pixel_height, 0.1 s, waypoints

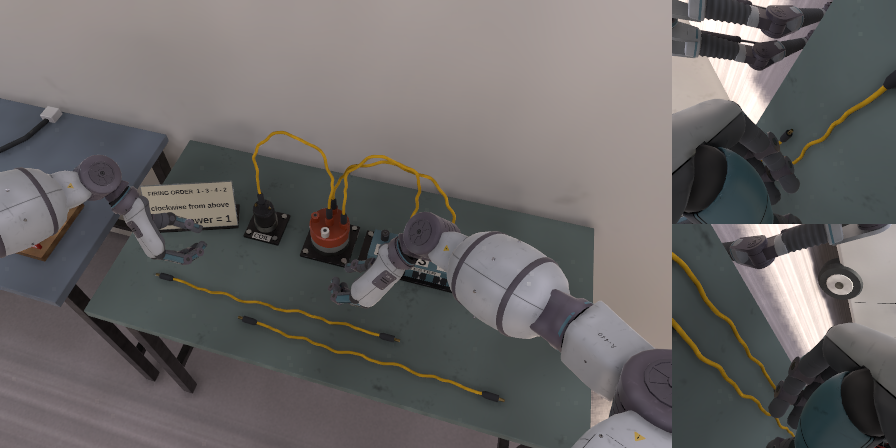R 6 984 527, -51 66 55, -52 27 -81, 20, tips 21 38 153, 33 78 155, 9 78 155. L -343 986 634, 71 60 36, -12 -40 91, 20, tips 21 -38 153, 34 -78 155, 9 -79 155. Camera 1149, -1 83 56, 100 2 0

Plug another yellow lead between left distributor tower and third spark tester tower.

R351285151486491488499t500500500 L188243149495507517501t500501500i500500500m500500500
